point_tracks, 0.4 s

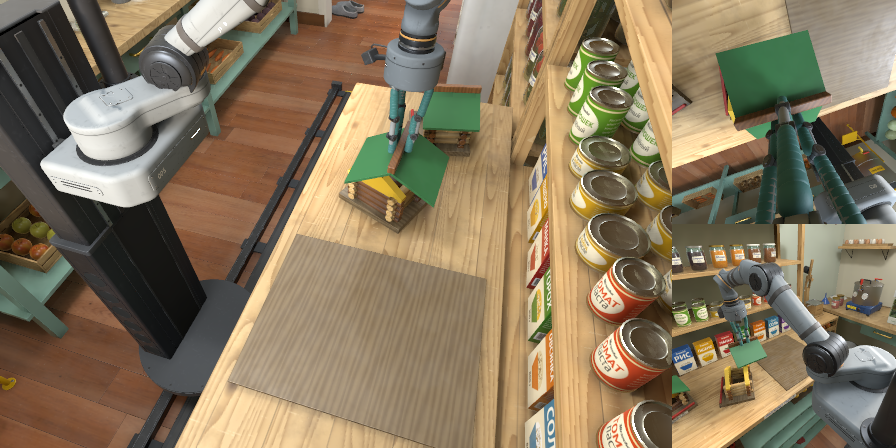R 131 -167 866, -4 71 70, 16 70 -70, 25. Base. Camera 814, -1 -65 -76
0: (407.8, 88.0, 0.782)
1: (395.5, 136.2, 0.882)
2: (401.4, 148.5, 0.851)
base: (0.000, 0.000, 0.000)

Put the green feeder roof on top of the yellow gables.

0: (400.5, 75.5, 0.844)
1: (391.2, 122.9, 0.941)
2: (390.6, 131.7, 0.915)
